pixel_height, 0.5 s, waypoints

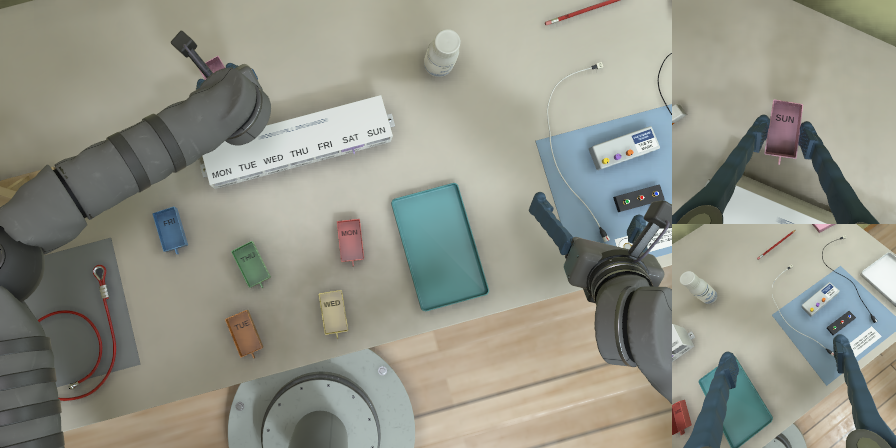R 341 854 100, 13 82 56, 97 0 -23, 124. L -203 992 343, -25 86 44, 87 0 50, 38. Camera 1064, -1 99 10, 100 1 0

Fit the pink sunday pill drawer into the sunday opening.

R585215209 L266098145499499501488
